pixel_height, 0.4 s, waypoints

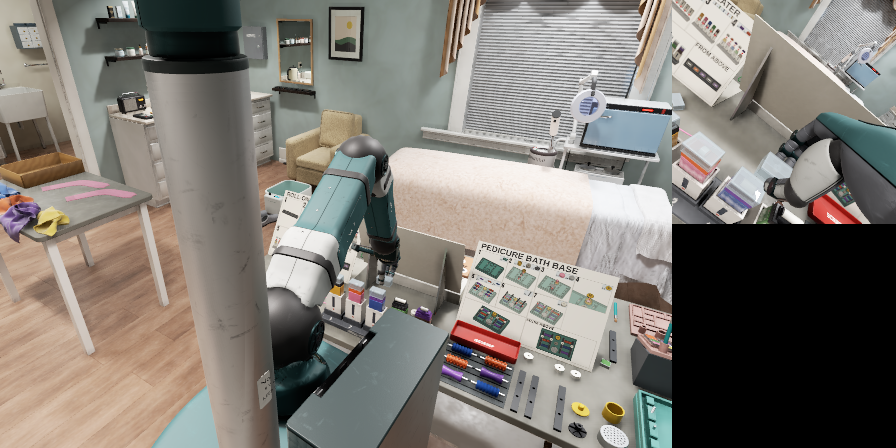R 163 730 1027, -8 100 5, 51 0 86, 20, tips 16 29 124, 21 63 125, 5 64 125. Base. Camera 958, 1 46 89, 100 -1 0

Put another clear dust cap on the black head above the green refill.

R384277228500500500485t502517495i500489496m499495499 B470500505
